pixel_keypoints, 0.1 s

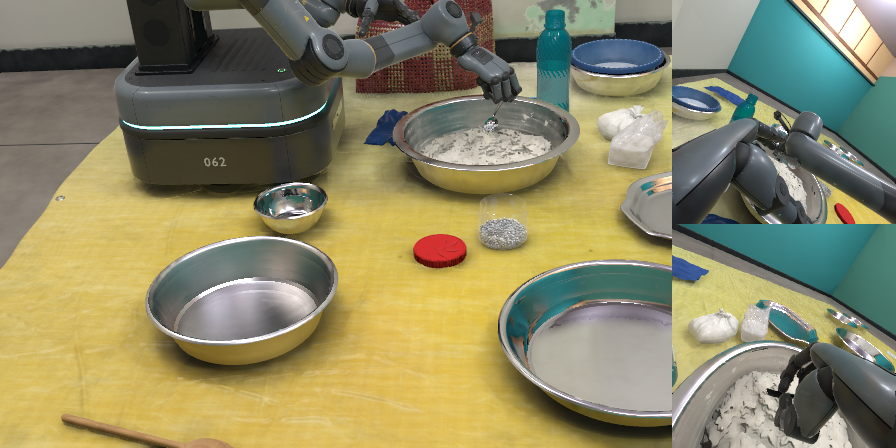R 361 -263 1953, 28 79 54, 62 27 -73, 0, tips 17 35 107, 24 52 110, 6 44 70, -13 41 62. L 119 -443 2033, 6 74 -67, -98 17 9, 96, tips 17 13 122, 29 -106 124, 6 -107 125, -18 -107 121. Camera 892, -9 -87 -49

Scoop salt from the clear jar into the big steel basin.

R650246491660312496667315496t501503499i500495497m500500500r500500500 L546161500
